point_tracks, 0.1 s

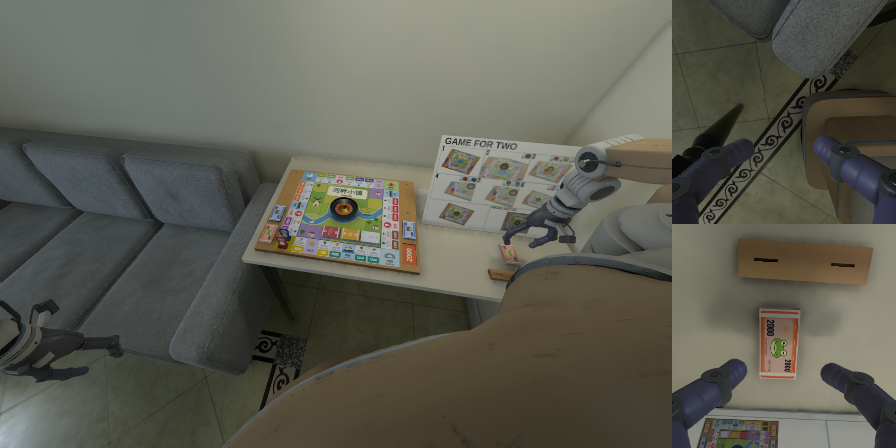R 560 57 678, -1 63 78, -99 -12 9, 54, tips 0 -36 146, 0 35 147. L -484 280 456, 0 63 77, 87 -39 31, 43, tips 0 30 146, 0 -30 147. Base. Camera 637, 0 -63 -78
0: (549.8, 216.0, 0.585)
1: (533.0, 243.5, 0.675)
2: (507.0, 240.4, 0.681)
3: (0.000, -0.036, 0.146)
4: (0.000, 0.035, 0.147)
10: (36.2, 349.1, 0.363)
11: (115.5, 351.9, 0.466)
12: (78.1, 369.9, 0.446)
13: (0.000, 0.030, 0.146)
14: (0.000, -0.030, 0.147)
base: (0.000, 0.000, 0.000)

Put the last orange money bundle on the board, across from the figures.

0: (545.7, 221.6, 0.600)
1: (530.1, 247.6, 0.690)
2: (504.6, 244.8, 0.697)
10: (36.1, 349.1, 0.363)
11: (115.5, 351.8, 0.466)
12: (78.0, 369.9, 0.446)
